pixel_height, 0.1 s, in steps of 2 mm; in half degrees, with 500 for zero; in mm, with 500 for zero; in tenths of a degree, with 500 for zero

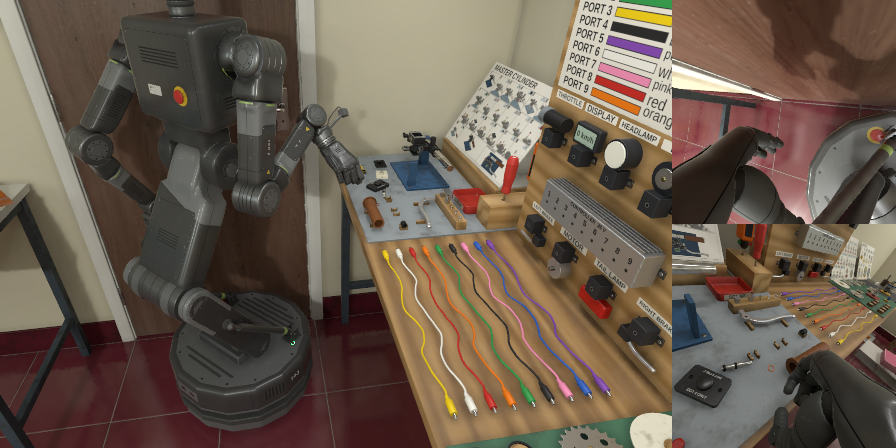R 47 602 1186, 21 96 17, 63 0 -78, 8, tips 18 31 107, 18 64 108, 7 43 75, -10 40 66, -22 39 60. L -614 953 1264, 38 83 -40, 71 -55 -44, 96, tips 15 12 123, 21 -106 124, 4 -106 125, -13 -107 122, -28 -104 102. Base. Camera 1484, 0 54 84, 100 0 0

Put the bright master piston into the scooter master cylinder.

R351181441500500500501t500499502i499502503m500500500r500500500l500500500 L166259266500500500500i500500500m500500500 B500500500
